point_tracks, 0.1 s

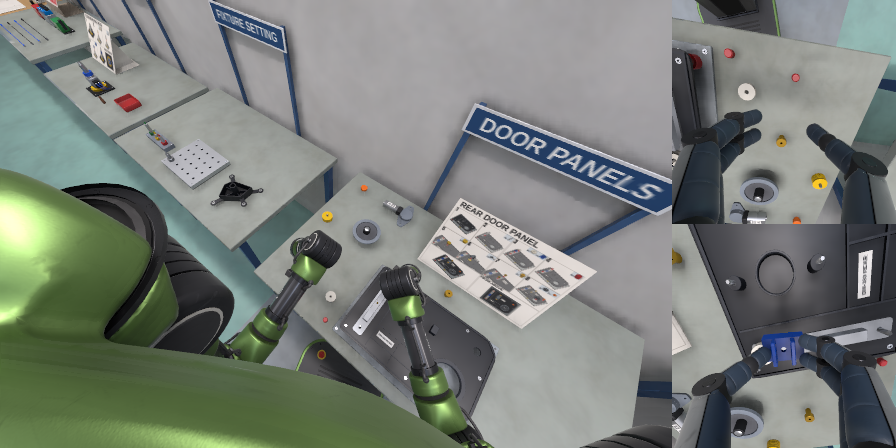R 204 222 801, 0 53 85, -73 58 -36, 30, tips 0 -23 145, 12 24 147, -12 24 147. L -90 145 804, 0 53 85, -80 -51 32, 49, tips 0 34 146, 12 -32 147, -12 -32 146. Base. Camera 930, 0 -53 -85
0: (405.3, 277.6, 0.699)
1: (401.2, 284.8, 0.810)
2: (391.6, 295.0, 0.792)
3: (0.000, -0.023, 0.145)
4: (0.012, 0.024, 0.147)
5: (-0.012, 0.024, 0.147)
10: (303.9, 250.9, 0.702)
11: (300.2, 260.6, 0.815)
12: (316.0, 272.3, 0.793)
13: (0.000, 0.034, 0.146)
14: (0.012, -0.032, 0.147)
15: (-0.012, -0.032, 0.146)
base: (0.000, 0.000, 0.000)

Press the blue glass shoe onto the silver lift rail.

0: (403.9, 278.5, 0.697)
1: (398.4, 287.0, 0.805)
2: (391.7, 294.3, 0.792)
3: (0.000, 0.000, 0.136)
4: (0.012, 0.006, 0.141)
5: (-0.012, 0.007, 0.141)
10: (303.9, 251.1, 0.701)
11: (300.2, 260.8, 0.814)
12: (316.0, 272.4, 0.792)
13: (0.000, 0.034, 0.145)
15: (-0.012, -0.033, 0.146)
